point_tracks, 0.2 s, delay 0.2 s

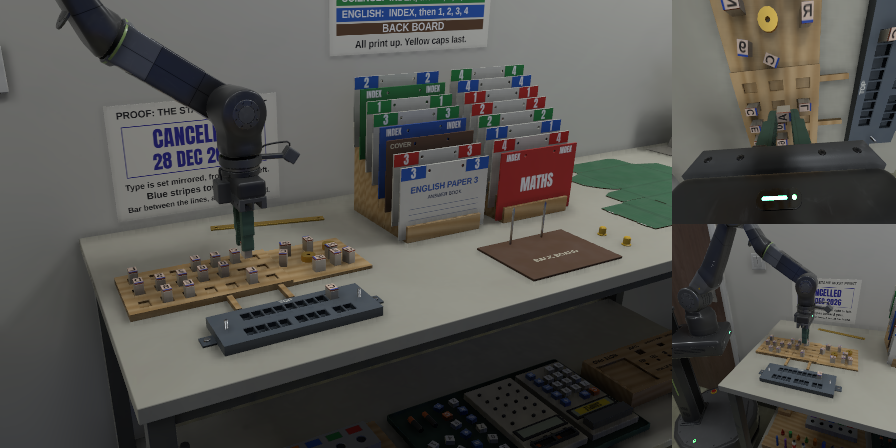R -156 29 1097, 0 93 36, 44 32 -84, 19. Base. Camera 1343, 0 -93 -36
0: (240.0, 172.5, 1.054)
1: (240.2, 236.0, 1.113)
2: (247.6, 243.7, 1.081)
base: (0.000, 0.000, 0.000)

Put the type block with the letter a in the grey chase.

0: (279.2, 178.7, 1.001)
1: (279.2, 247.1, 1.052)
2: (283.7, 251.4, 1.035)
